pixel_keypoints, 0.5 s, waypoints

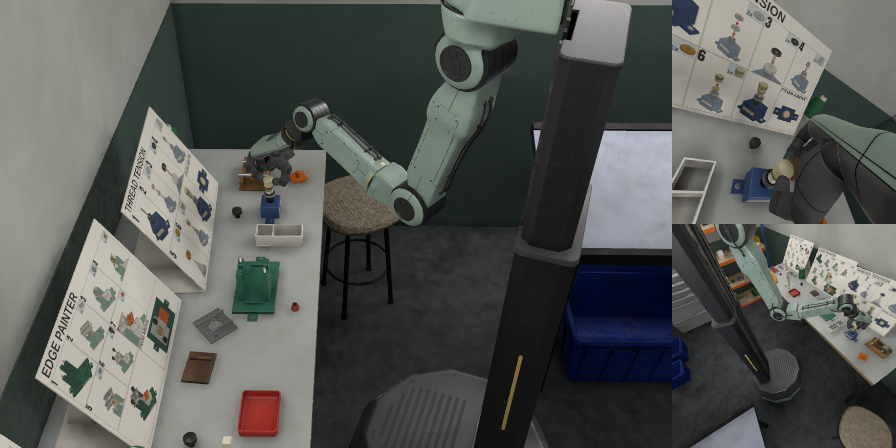R -175 -109 1965, 1 76 65, -89 -29 35, 10, tips 22 35 129, 24 75 131, 8 54 76, -14 51 67. Base. Camera 1313, -1 -75 -66

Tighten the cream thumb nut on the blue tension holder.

R431381499435440498432434500t501505498i501494497m500500500r500500500 B500500500
